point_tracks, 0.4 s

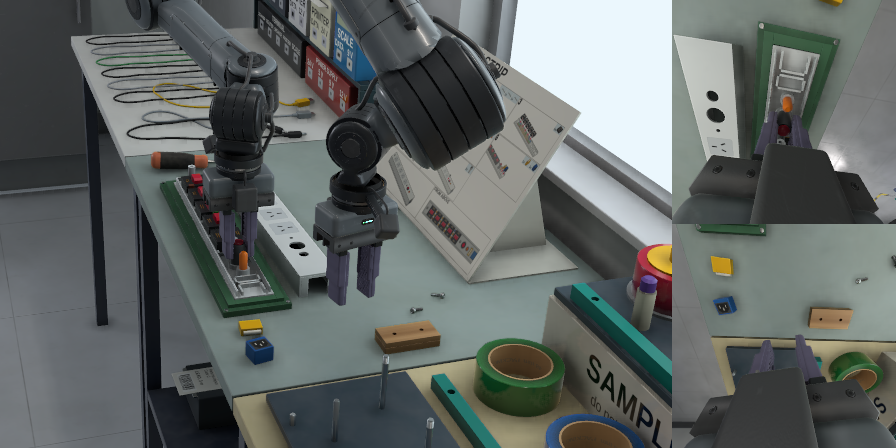R 20 83 1368, -5 89 45, 84 -20 50, 33. L -145 34 1575, -5 90 44, -94 11 -32, 20. Base. Camera 786, 5 -90 -44
0: (356.0, 203.2, 1.314)
1: (333.3, 292.6, 1.354)
2: (367.8, 282.9, 1.381)
10: (237.7, 171.3, 1.523)
11: (223.8, 247.6, 1.569)
12: (250.2, 244.5, 1.582)
base: (0.000, 0.000, 0.000)

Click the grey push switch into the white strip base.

0: (356.1, 203.2, 1.313)
1: (333.3, 292.8, 1.353)
2: (367.9, 283.1, 1.379)
10: (237.2, 172.1, 1.522)
11: (219.0, 248.9, 1.567)
12: (253.9, 244.7, 1.584)
